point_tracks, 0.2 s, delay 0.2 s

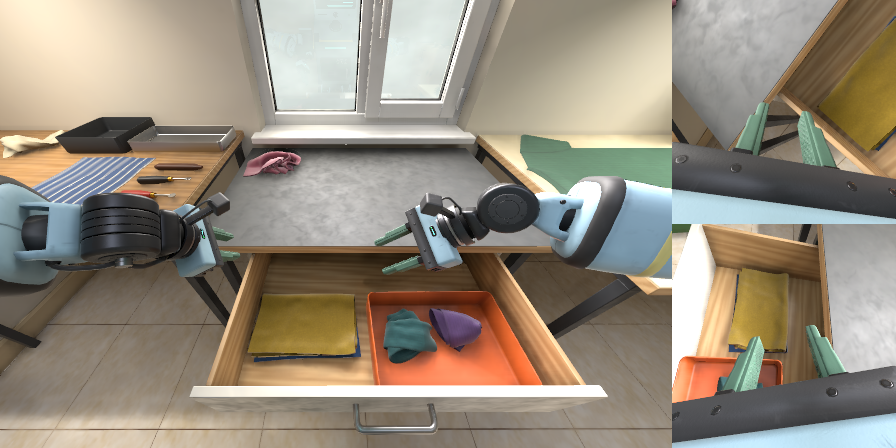R 99 63 445, -73 43 54, -18 -88 45, 49. L -225 48 473, 15 20 97, 42 88 -25, 35. Base. Head 0 43. Camera 611, 0 -73 -68
0: (444.6, 229.8, 0.381)
1: (389.8, 271.4, 0.430)
2: (380.1, 238.8, 0.461)
10: (182.2, 238.0, 0.357)
11: (232.4, 257.4, 0.466)
12: (224.7, 234.1, 0.480)
base: (0.000, 0.000, 0.000)
head: (-0.001, 0.750)

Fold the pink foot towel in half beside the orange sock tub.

0: (444.4, 229.7, 0.382)
1: (389.8, 271.2, 0.431)
2: (380.0, 238.7, 0.462)
10: (182.8, 237.7, 0.358)
11: (232.7, 257.2, 0.467)
12: (225.0, 234.0, 0.481)
base: (0.103, 0.007, -0.006)
head: (0.000, 0.751)
